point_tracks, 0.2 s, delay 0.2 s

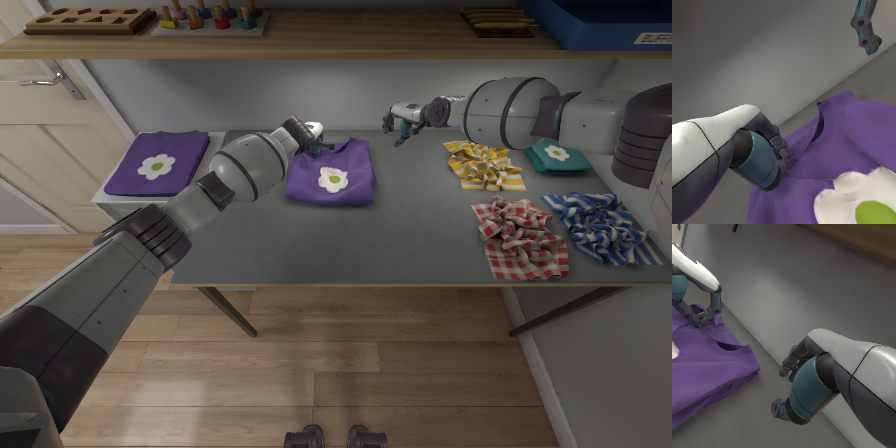R 203 -318 948, -14 35 93, -45 -85 25, 40, tips 21 27 153, 30 88 154, 5 88 154. L -72 -267 983, 3 38 93, -10 92 -37, 0, tips 23 -54 148, 30 -72 152, 6 -70 151. Base. Head 0 54. Camera 1487, 0 -58 -81
0: (404.8, 109.1, 0.837)
1: (396.1, 140.7, 0.940)
2: (387.6, 127.8, 0.956)
3: (0.021, 0.027, 0.153)
4: (0.030, 0.088, 0.154)
5: (0.005, 0.088, 0.154)
10: (312.0, 128.3, 0.872)
11: (315.2, 153.3, 0.980)
12: (315.9, 148.9, 0.987)
13: (0.023, -0.054, 0.148)
14: (0.030, -0.072, 0.152)
15: (0.006, -0.070, 0.151)
base: (0.000, 0.000, 0.000)
head: (0.000, 0.948)

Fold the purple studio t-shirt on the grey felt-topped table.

0: (404.8, 109.1, 0.837)
1: (396.2, 140.8, 0.940)
2: (387.6, 127.7, 0.956)
3: (0.022, 0.027, 0.153)
4: (0.029, 0.089, 0.155)
5: (0.006, 0.088, 0.155)
10: (312.1, 127.5, 0.874)
11: (315.3, 152.6, 0.982)
12: (316.0, 148.2, 0.989)
13: (0.026, -0.077, 0.138)
14: (0.029, -0.052, 0.145)
15: (0.006, -0.062, 0.149)
head: (0.000, 0.947)
